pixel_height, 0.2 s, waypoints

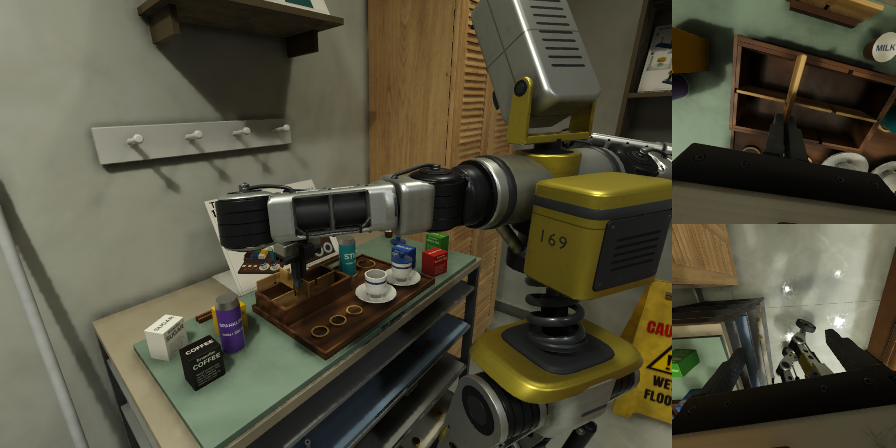R 638 304 962, 0 100 0, 81 0 -58, 110. L -108 402 769, -3 100 4, 71 0 71, 4. Base. Camera 501, -1 31 95, 100 4 0

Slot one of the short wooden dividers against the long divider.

R555211197 L299282096499500499499 B500500500
